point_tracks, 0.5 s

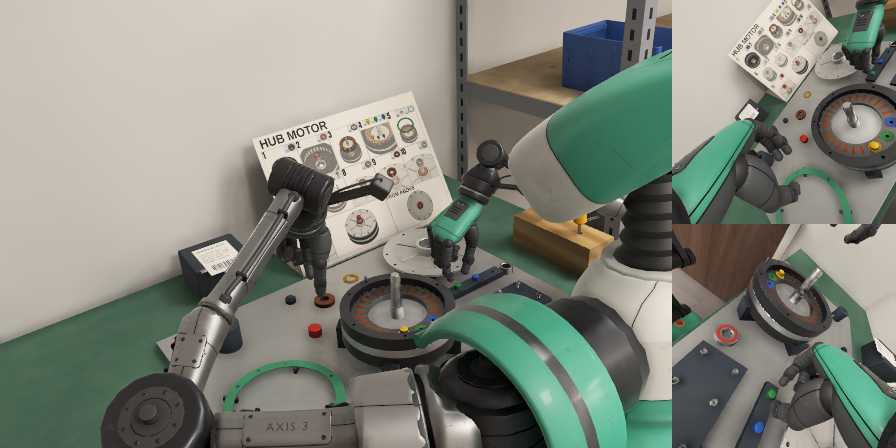R 226 88 1256, 11 88 47, -83 34 -44, 10, tips 15 29 125, 15 65 125, 7 44 74, -10 40 66, -22 39 59. L -26 79 991, 9 89 45, 17 43 -89, 36, tips 15 -21 124, 24 -73 125, 6 -72 125, -10 -40 66, -21 -39 60. Base. Camera 742, -9 -88 -46
0: (454.8, 213.5, 1.200)
1: (462.8, 267.6, 1.263)
2: (450.8, 273.6, 1.250)
3: (0.015, 0.029, 0.125)
4: (0.015, 0.065, 0.125)
5: (0.007, 0.044, 0.074)
6: (-0.010, 0.040, 0.066)
7: (-0.022, 0.039, 0.059)
10: (307.8, 203.5, 0.937)
11: (319.9, 287.3, 0.966)
12: (314.4, 267.9, 1.016)
13: (0.015, -0.021, 0.124)
14: (0.024, -0.073, 0.125)
15: (0.006, -0.072, 0.125)
16: (-0.010, -0.040, 0.066)
17: (-0.021, -0.039, 0.060)
base: (0.000, 0.000, 0.000)

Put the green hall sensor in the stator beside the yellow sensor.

0: (454.9, 225.3, 1.209)
1: (461.7, 278.9, 1.271)
2: (449.8, 284.7, 1.258)
3: (0.015, 0.030, 0.125)
5: (0.006, 0.044, 0.074)
6: (-0.010, 0.040, 0.065)
10: (307.9, 203.5, 0.937)
11: (319.9, 287.3, 0.966)
12: (314.5, 268.0, 1.016)
15: (0.006, -0.072, 0.126)
